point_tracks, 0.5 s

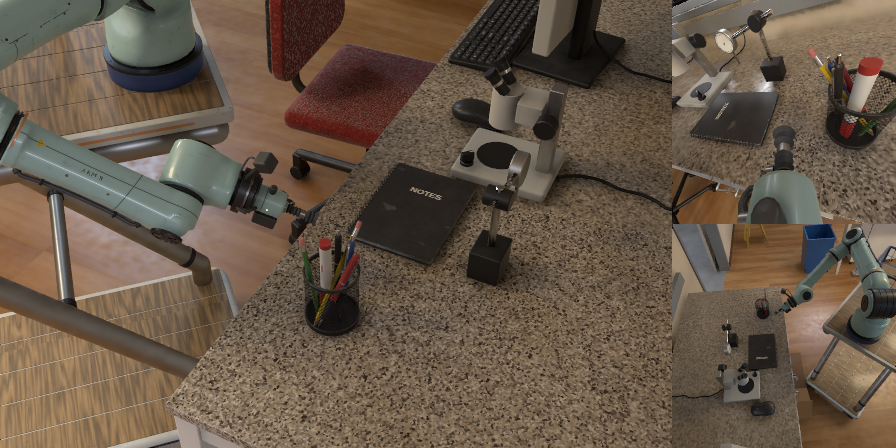R -30 -7 1283, 92 36 15, -15 68 -71, 40. Camera 954, -1 -74 -67
0: (240.9, 189.2, 1.265)
1: (318.5, 205.0, 1.305)
2: (311.8, 231.9, 1.262)

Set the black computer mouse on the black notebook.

0: (282.8, 141.6, 1.296)
1: (351.5, 170.6, 1.345)
2: (343.4, 195.1, 1.302)
